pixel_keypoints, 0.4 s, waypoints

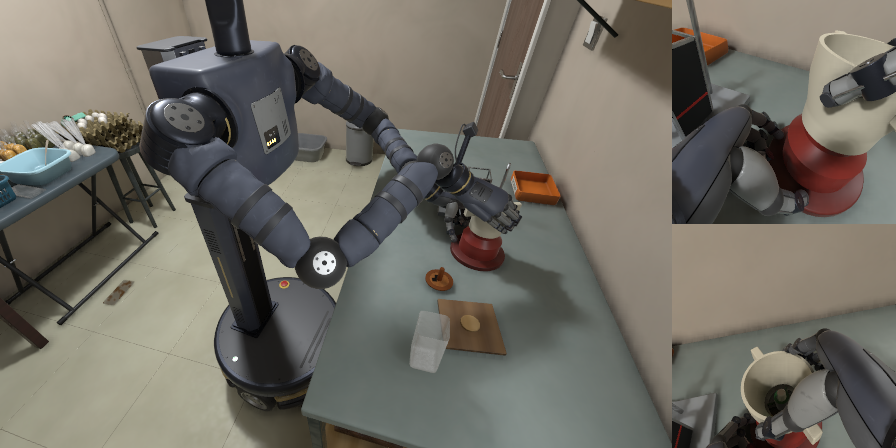R 374 -36 753, 46 29 84, 71 44 -55, 86, tips 15 -4 125, 21 100 126, 4 94 126, -12 94 121, -27 94 107. L 361 28 869, 23 97 -7, -95 21 -22, 48, tips 15 -4 124, 15 -90 125, 7 -44 74, -10 -40 66, -22 -39 60. Base. Camera 1428, -2 -77 -64

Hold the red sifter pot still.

R653450503637467497675490508t500528502i500485503m500490499l499501500 L618455505620521507638514505t496499501i499499501m500500500r500500500l500499499 B500500500
